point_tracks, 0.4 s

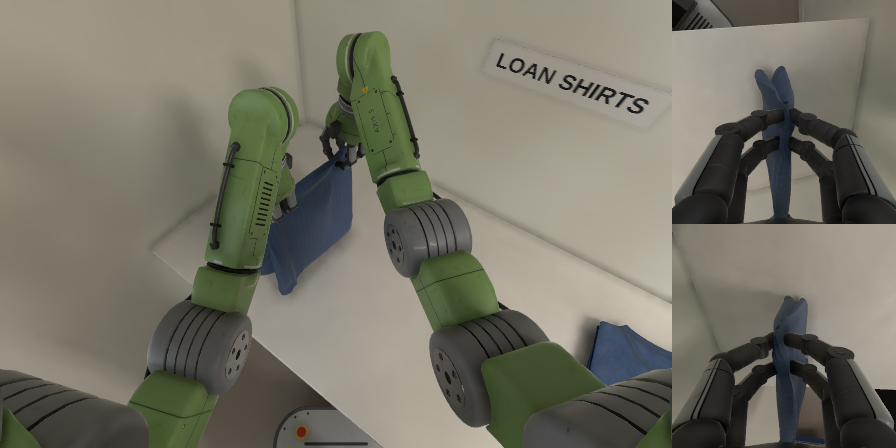R 11 -157 754, -14 44 89, 70 68 -23, 2, tips 19 -11 145, 18 7 143, -18 10 145, -18 -10 145. L -133 -34 670, -14 44 89, -70 -67 23, 0, tips 19 10 145, 18 -6 144, -18 -8 144, -18 9 144. Base. Head 0 56. Camera 870, 0 -56 -83
0: (349.0, 118.0, 0.647)
1: (336.6, 152.5, 0.756)
2: (343.2, 158.5, 0.751)
3: (0.019, -0.011, 0.145)
4: (0.018, 0.007, 0.143)
5: (-0.018, 0.010, 0.145)
6: (-0.018, -0.010, 0.145)
10: (268.0, 172.9, 0.563)
11: (267.6, 203.2, 0.672)
12: (274.0, 209.7, 0.668)
13: (0.019, 0.010, 0.145)
14: (0.018, -0.006, 0.144)
15: (-0.018, -0.008, 0.144)
16: (-0.018, 0.009, 0.144)
base: (0.000, 0.000, 0.000)
head: (0.001, 0.970)

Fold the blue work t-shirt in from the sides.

0: (335.9, 117.1, 0.671)
1: (326.3, 151.4, 0.779)
2: (332.2, 156.6, 0.775)
3: (0.019, 0.011, 0.134)
4: (0.018, -0.021, 0.127)
5: (-0.018, -0.021, 0.126)
6: (-0.018, 0.022, 0.125)
10: (256.1, 170.0, 0.587)
11: (258.1, 199.8, 0.696)
12: (264.2, 206.0, 0.691)
13: (0.019, -0.012, 0.133)
14: (0.018, 0.022, 0.126)
15: (-0.018, 0.022, 0.125)
16: (-0.018, -0.021, 0.126)
head: (-0.001, 0.970)
